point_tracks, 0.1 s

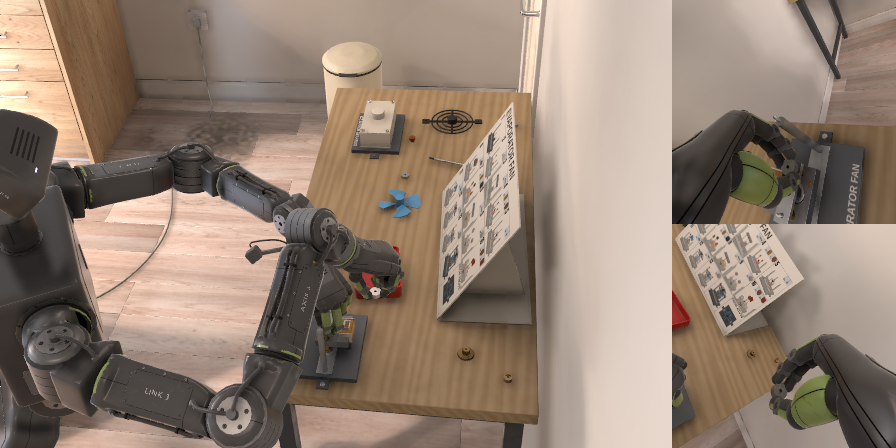R 65 112 1464, 7 75 66, 90 -33 29, 11, tips 14 35 125, 24 61 125, 6 61 125, -10 43 56, -22 42 51. L -21 195 1671, 7 75 65, -52 -53 67, 11, tips 17 -34 124, 24 -61 125, 7 -60 125, -9 -40 59, -21 -40 53. Base. Camera 2193, -7 -75 -65
0: (370.1, 236.5, 1.385)
1: (365.0, 292.3, 1.459)
2: (381.2, 285.8, 1.468)
3: (0.014, 0.035, 0.125)
4: (0.024, 0.061, 0.125)
5: (0.006, 0.061, 0.125)
6: (-0.010, 0.043, 0.056)
7: (-0.022, 0.042, 0.051)
10: (318.6, 279.7, 1.593)
11: (319.9, 319.0, 1.682)
12: (328.2, 328.8, 1.661)
13: (0.017, -0.034, 0.124)
14: (0.024, -0.061, 0.125)
15: (0.007, -0.060, 0.125)
16: (-0.009, -0.040, 0.059)
17: (-0.021, -0.040, 0.053)
base: (0.000, 0.000, 0.000)

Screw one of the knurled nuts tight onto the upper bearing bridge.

0: (370.1, 236.7, 1.385)
1: (367.8, 291.2, 1.461)
2: (378.3, 287.0, 1.467)
3: (0.015, 0.045, 0.122)
4: (0.022, 0.055, 0.123)
5: (0.006, 0.056, 0.124)
6: (-0.010, 0.043, 0.055)
10: (319.0, 279.7, 1.593)
11: (318.6, 318.9, 1.682)
12: (329.3, 329.3, 1.660)
13: (0.017, -0.031, 0.124)
14: (0.024, -0.064, 0.125)
15: (0.007, -0.063, 0.125)
16: (-0.009, -0.040, 0.060)
17: (-0.021, -0.039, 0.054)
